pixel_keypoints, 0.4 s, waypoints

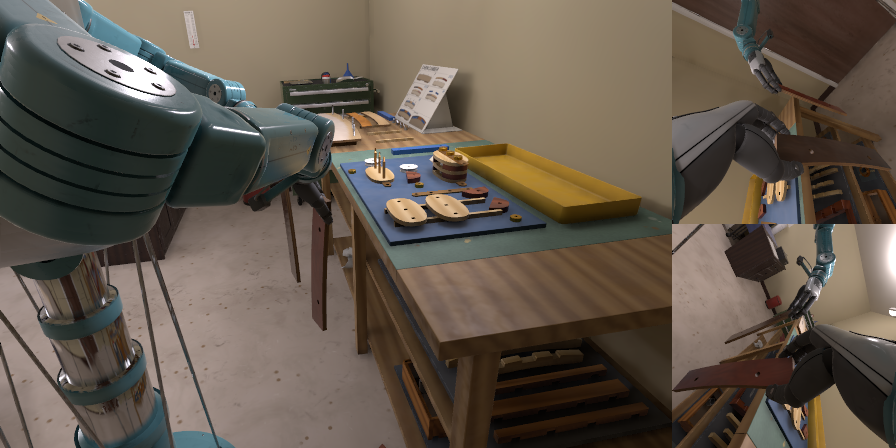R -25 -26 693, 35 66 67, -36 -56 74, 39, tips 14 21 124, 21 79 125, 4 70 125. L -124 -121 911, 50 79 35, -42 -14 90, 37, tips 15 -19 124, 22 -78 125, 5 -65 122. Base. Camera 1266, -5 -91 -41

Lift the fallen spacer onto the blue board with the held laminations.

R455539596486610595479587575t505531490i498471492m500499500 L417456568442515557448519574t504470492i498525493m499500500 B500500500
